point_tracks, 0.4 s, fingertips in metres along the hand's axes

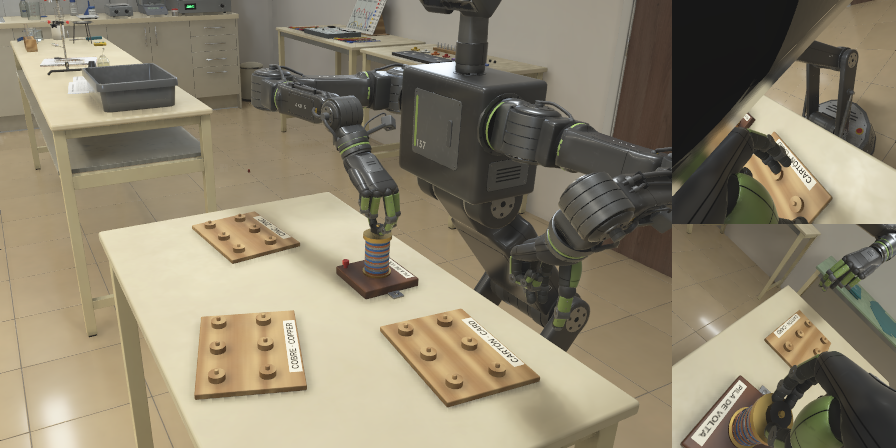R 81 1 1243, -1 92 39, 57 33 -75, 21, tips 17 29 124, 24 64 125, 6 66 125, -10 41 57, -22 42 51. L 301 118 925, -1 92 39, 13 39 -91, 55, tips 15 -12 124, 24 -81 125, 7 -82 126, -9 -40 66, -21 -39 59. Base. Camera 605, 0 -92 -39
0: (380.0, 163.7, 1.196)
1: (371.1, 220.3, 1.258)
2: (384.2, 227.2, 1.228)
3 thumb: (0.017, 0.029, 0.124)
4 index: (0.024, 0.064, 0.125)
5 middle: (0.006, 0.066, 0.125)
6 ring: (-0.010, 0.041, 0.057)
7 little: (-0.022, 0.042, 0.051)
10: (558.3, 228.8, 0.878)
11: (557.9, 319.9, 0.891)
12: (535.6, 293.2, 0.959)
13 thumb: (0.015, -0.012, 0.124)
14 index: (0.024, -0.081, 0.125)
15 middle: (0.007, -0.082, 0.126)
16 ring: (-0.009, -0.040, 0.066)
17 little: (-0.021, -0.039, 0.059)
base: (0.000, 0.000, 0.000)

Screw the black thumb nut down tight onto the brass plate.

0: (378.9, 163.2, 1.196)
1: (375.5, 221.0, 1.253)
2: (378.3, 226.1, 1.230)
3 thumb: (0.017, 0.052, 0.116)
4 index: (0.022, 0.052, 0.121)
5 middle: (0.006, 0.053, 0.120)
6 ring: (-0.010, 0.043, 0.056)
7 little: (-0.021, 0.042, 0.051)
10: (558.7, 229.5, 0.877)
11: (558.4, 320.7, 0.890)
12: (536.0, 293.8, 0.959)
13 thumb: (0.015, -0.011, 0.124)
15 middle: (0.007, -0.083, 0.126)
16 ring: (-0.009, -0.040, 0.065)
17 little: (-0.022, -0.039, 0.060)
